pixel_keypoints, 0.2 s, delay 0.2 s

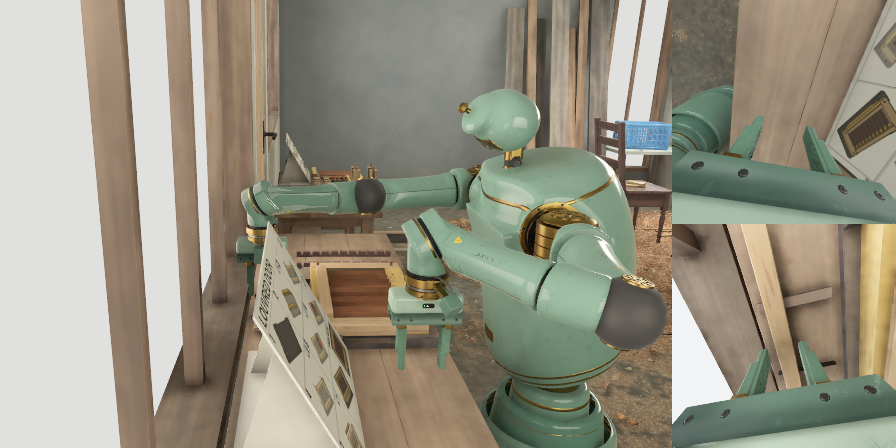R -167 149 1347, -2 96 27, 100 0 8, 40. L 139 222 962, -2 96 27, -100 0 -7, 56. Base. Camera 553, 2 -96 -27

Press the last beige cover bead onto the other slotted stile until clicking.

R426528502413603502440603502 L588599500561702500606701500 B500500500
